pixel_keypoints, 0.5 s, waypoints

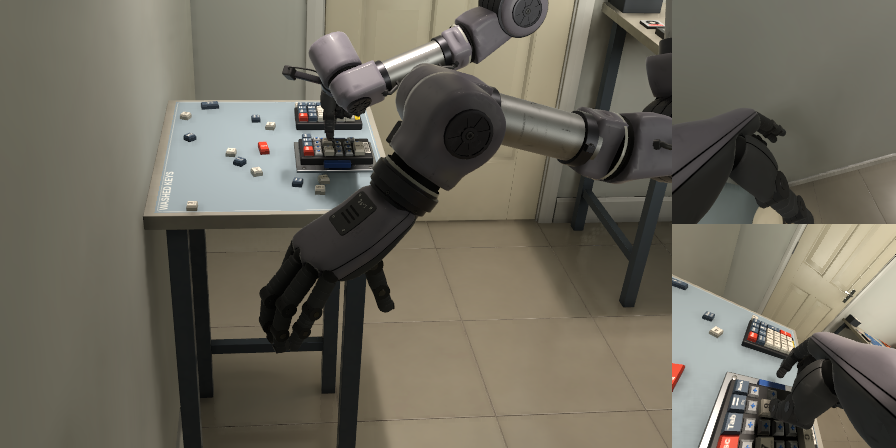R -5 -184 1581, -8 79 61, 26 -57 78, 17, tips 15 25 123, 23 70 126, 5 43 74, -11 40 66, -27 38 59. L -6 86 808, -4 86 51, 94 -15 32, 96, tips 15 12 123, 26 -105 124, 5 -106 125, -16 -106 122, -40 -102 103. Base. Camera 700, 4 -86 -51

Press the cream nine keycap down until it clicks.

R492255506487350499491336503t501496502i500500500m500501499r500500500l500500500 L498470500 B500500500
